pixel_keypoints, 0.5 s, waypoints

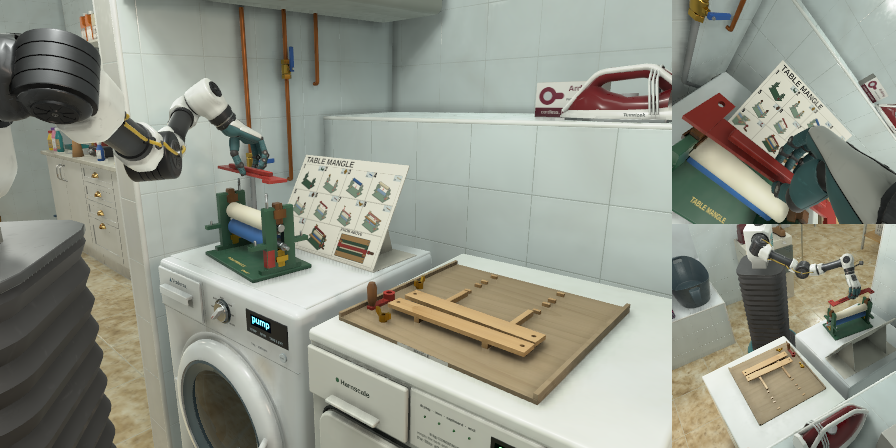R -235 -146 1328, 11 98 15, 76 -18 62, 22, tips 13 27 124, 24 63 125, 4 64 125, -13 62 122, -27 61 110. Base. Camera 1306, -2 -97 -26

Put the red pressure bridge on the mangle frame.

R407364505409431507418429500t503539483i497483493m501482491r501497500l500501500 B500500500
